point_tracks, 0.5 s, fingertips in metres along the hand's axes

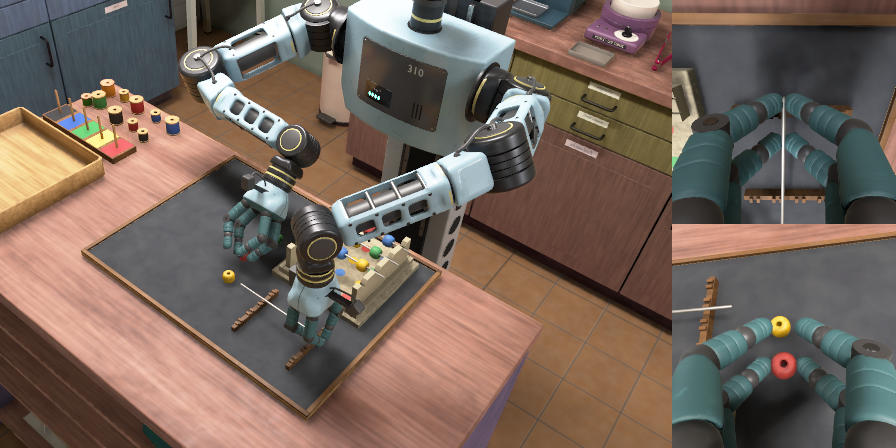R -178 46 1257, -49 87 -5, -77 -40 49, 16, tips 19 -16 131, 19 16 131, -19 17 132, -19 -18 132. L -38 182 1138, -4 76 65, -61 50 -62, 0, tips 19 8 131, 19 -8 131, -19 -8 131, -19 7 131. Base. Camera 949, 8 -74 -67
0: (271.3, 191.8, 1.263)
1: (246.5, 251.8, 1.248)
2: (232.8, 243.6, 1.266)
3 thumb: (0.019, -0.016, 0.131)
4 index: (0.019, 0.016, 0.131)
5 middle: (-0.019, 0.017, 0.132)
6 ring: (-0.019, -0.018, 0.132)
10: (314.1, 280.8, 1.060)
11: (308.9, 334.3, 1.132)
12: (316.4, 327.3, 1.144)
13 thumb: (0.019, 0.008, 0.131)
14 index: (0.019, -0.008, 0.131)
15 middle: (-0.019, -0.008, 0.131)
16 ring: (-0.019, 0.007, 0.131)
base: (0.000, 0.000, 0.000)

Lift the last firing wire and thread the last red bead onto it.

0: (250.6, 171.5, 1.236)
1: (237.8, 236.1, 1.219)
2: (231.1, 233.6, 1.252)
5 middle: (-0.019, 0.014, 0.131)
6 ring: (-0.019, -0.013, 0.130)
10: (339.1, 233.6, 1.041)
11: (332.2, 291.0, 1.113)
12: (339.5, 284.3, 1.126)
13 thumb: (0.019, 0.004, 0.130)
14 index: (0.019, -0.001, 0.128)
15 middle: (-0.019, -0.003, 0.129)
16 ring: (-0.019, 0.002, 0.129)
